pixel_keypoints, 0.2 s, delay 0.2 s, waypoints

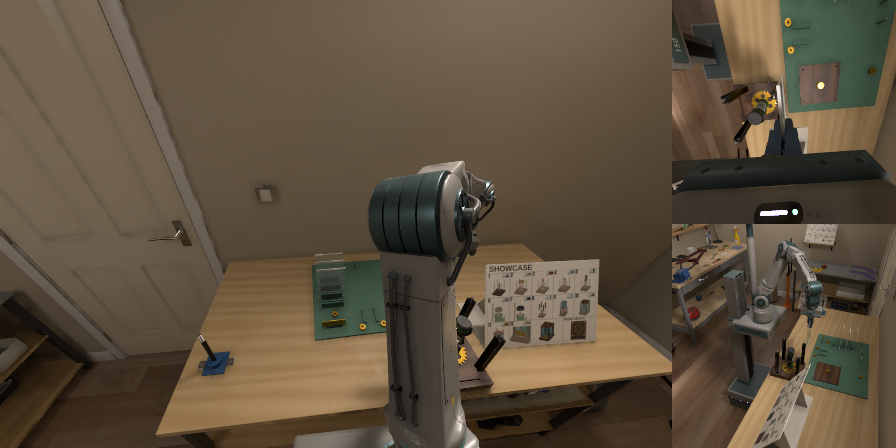R 322 113 654, 0 83 56, -12 -55 83, 2. Base. Camera 810, 0 -83 -55

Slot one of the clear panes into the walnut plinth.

R648509467634563475631558465 B500500499
